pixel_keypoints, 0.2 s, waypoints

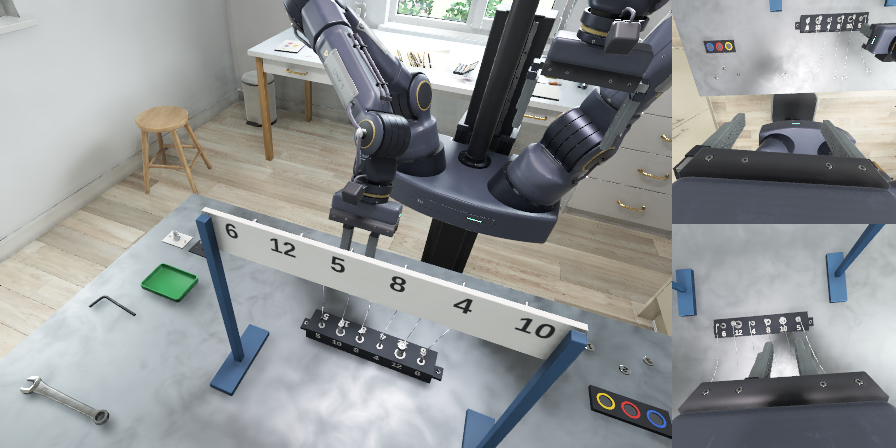R 33 69 661, -18 93 33, -93 -27 25, 30. L 331 -140 552, -4 75 66, -88 -34 34, 110. Camera 1466, 4 -75 -66

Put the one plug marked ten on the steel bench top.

R528502519526602514500589513 L764226500
